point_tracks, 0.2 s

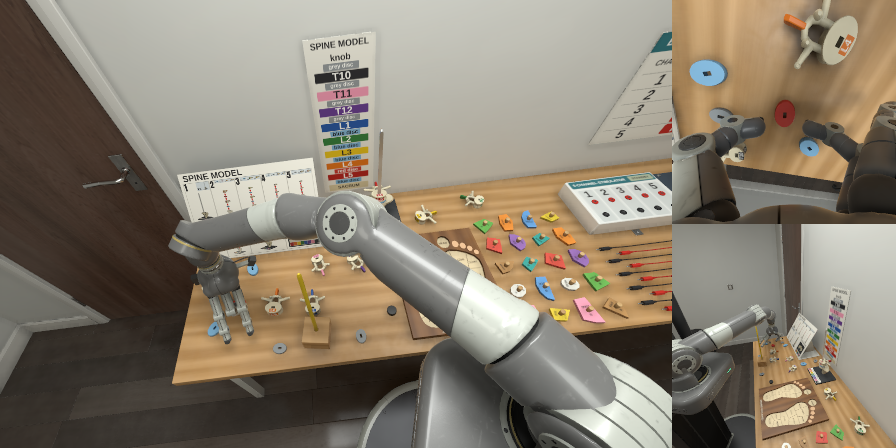R -295 215 903, 9 64 76, 30 71 -63, 45, tips 0 -35 158, 30 122 159, 0 33 160, -30 125 157. Base. Camera 858, -8 -63 -77
0: (219.5, 275.0, 0.812)
1: (233.8, 286.5, 0.924)
2: (235.9, 305.6, 0.882)
3: (0.000, -0.035, 0.158)
4: (0.030, 0.122, 0.159)
5: (0.000, 0.033, 0.160)
6: (-0.030, 0.125, 0.157)
base: (0.000, 0.000, 0.000)

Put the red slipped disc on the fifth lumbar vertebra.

0: (219.2, 277.1, 0.815)
1: (233.6, 288.1, 0.927)
2: (235.4, 307.5, 0.885)
3: (0.000, -0.035, 0.157)
4: (0.030, 0.126, 0.156)
5: (0.000, 0.034, 0.160)
6: (-0.030, 0.124, 0.157)
